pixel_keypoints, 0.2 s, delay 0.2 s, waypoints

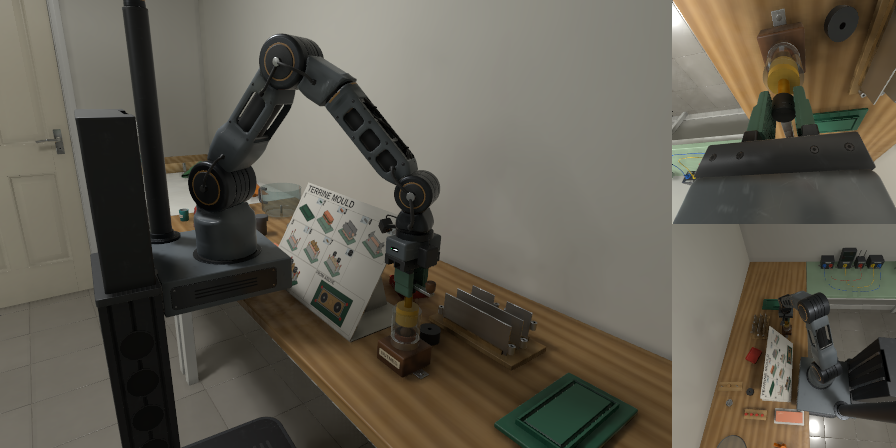R 144 120 826, -2 95 31, 81 -17 56, 25. Base. Camera 1364, 2 -95 -31

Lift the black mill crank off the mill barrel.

R586456469577550479585547463 B500500501
